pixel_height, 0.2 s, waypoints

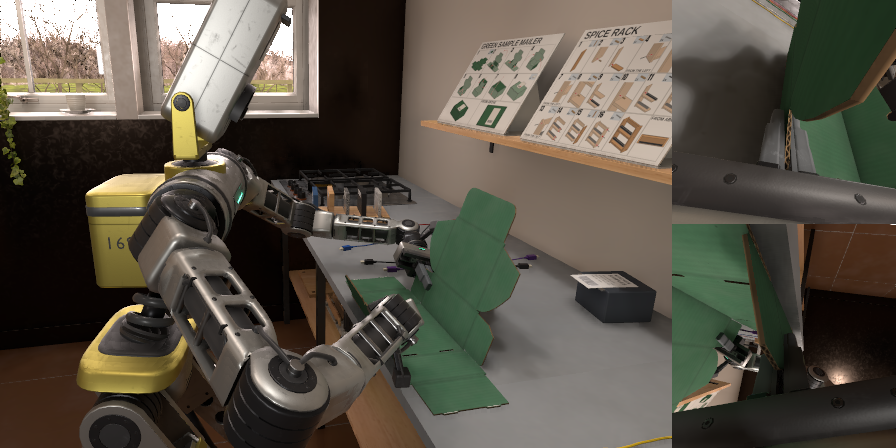R 89 452 845, 0 53 85, -90 36 -22, 3. L 220 459 1078, 14 29 -95, -92 -31 -23, 2. Base. Camera 511, 0 28 96, 100 -1 0

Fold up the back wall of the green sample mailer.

R381330057500499500510 L429284051500500499498 B500500500
